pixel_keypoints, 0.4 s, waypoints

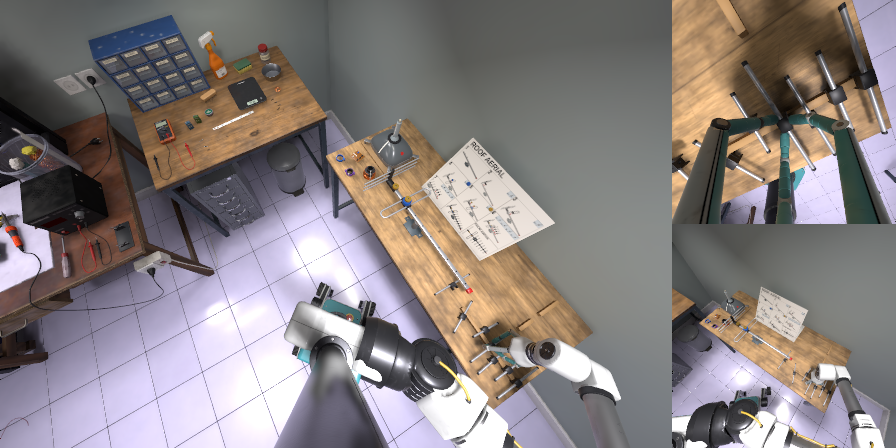R 580 451 889, 0 36 93, -52 80 -31, 20, tips 0 -16 199, 12 7 199, -15 10 199. Base. Camera 1035, -1 -36 -93

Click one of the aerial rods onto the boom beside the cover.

R687677419663666428661677432t500517494i481489492m521485491 B500500500
